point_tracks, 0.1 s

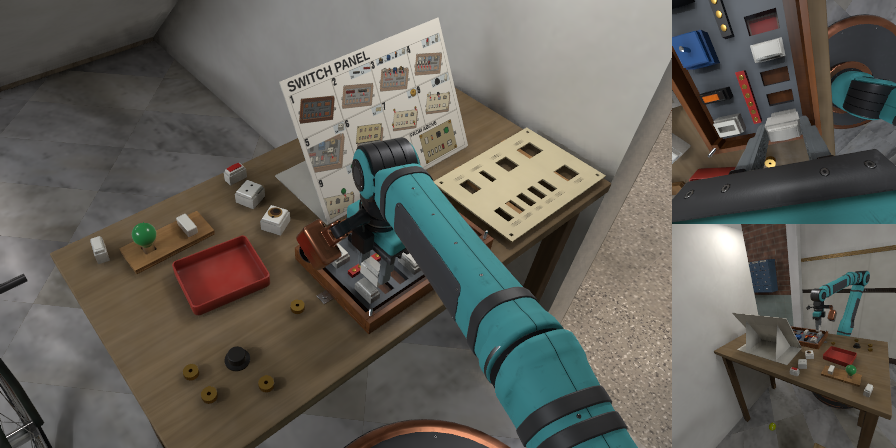R 66 75 1011, -3 69 72, 63 57 -52, 43. Base. Camera 1710, 2 -69 -72
0: (379.0, 217.9, 0.925)
1: (361.2, 255.2, 1.028)
2: (385.3, 277.5, 0.995)
base: (0.000, 0.000, 0.000)

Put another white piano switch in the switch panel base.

0: (387.8, 222.5, 0.957)
1: (372.1, 259.5, 1.058)
2: (392.4, 278.0, 1.030)
